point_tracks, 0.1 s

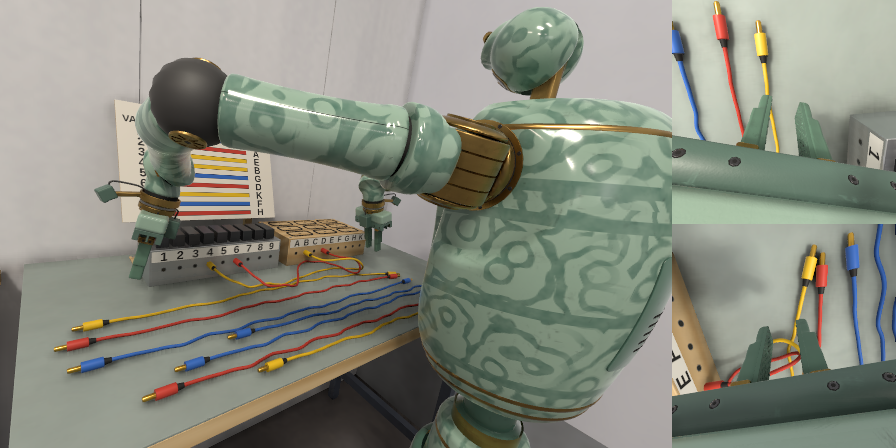R 117 67 1028, 4 92 40, 66 28 -70, 27. L -382 87 627, -36 93 11, -40 -26 88, 27. Base. Camera 378, 15 -96 -23
0: (372.2, 208.9, 0.980)
1: (366.7, 241.9, 1.045)
2: (377.6, 246.6, 1.012)
10: (155.5, 209.9, 0.614)
11: (138.5, 263.4, 0.647)
12: (135.4, 272.5, 0.606)
base: (0.000, 0.000, 0.000)

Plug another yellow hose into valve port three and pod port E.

0: (379.0, 211.8, 0.990)
1: (375.1, 244.8, 1.053)
2: (384.5, 249.7, 1.016)
10: (140.4, 214.5, 0.594)
11: (120.9, 270.0, 0.623)
12: (120.6, 279.9, 0.585)
